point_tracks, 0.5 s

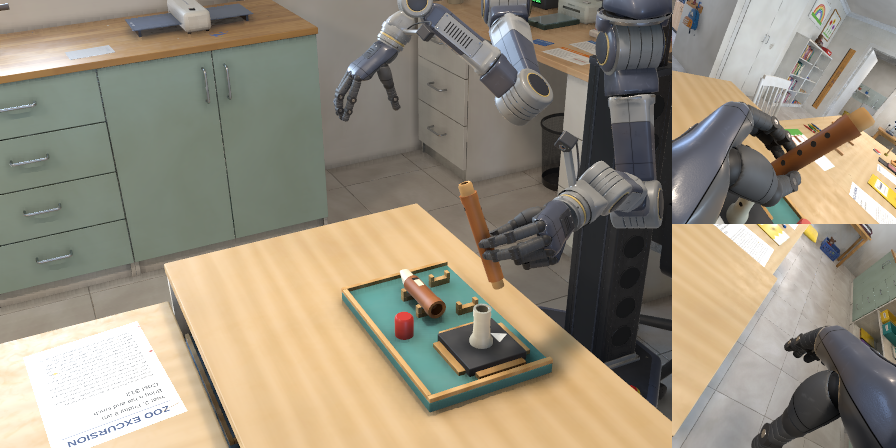R 72 -239 1665, 6 88 47, -93 22 -30, 96, tips 15 -12 123, 21 106 124, 4 106 125, -13 107 122, -28 104 102. L 227 31 1186, -93 34 12, 2 -27 96, 19, tips 15 -29 124, 24 -62 125, 6 -63 125, -10 -43 56, -22 -42 51. Base. Camera 1585, -5 -88 -47
0: (367.4, 52.7, 1.608)
1: (394.5, 104.1, 1.682)
2: (343.8, 113.9, 1.647)
3: (0.015, -0.012, 0.123)
4: (0.021, 0.106, 0.124)
5: (0.004, 0.106, 0.125)
6: (-0.013, 0.107, 0.122)
7: (-0.028, 0.104, 0.102)
10: (565.3, 216.4, 1.172)
11: (485.4, 240.2, 1.205)
12: (489.7, 248.0, 1.167)
13: (0.015, -0.029, 0.124)
14: (0.024, -0.062, 0.125)
15: (0.006, -0.063, 0.125)
16: (-0.010, -0.043, 0.056)
17: (-0.022, -0.042, 0.051)
base: (0.000, 0.000, 0.000)

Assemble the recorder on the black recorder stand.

0: (367.4, 52.6, 1.608)
1: (394.5, 104.1, 1.682)
2: (343.9, 113.9, 1.647)
10: (563.3, 233.5, 1.184)
11: (484.6, 246.9, 1.176)
12: (491.0, 253.9, 1.155)
13: (0.016, -0.041, 0.121)
14: (0.023, -0.056, 0.123)
15: (0.006, -0.059, 0.123)
16: (-0.010, -0.044, 0.056)
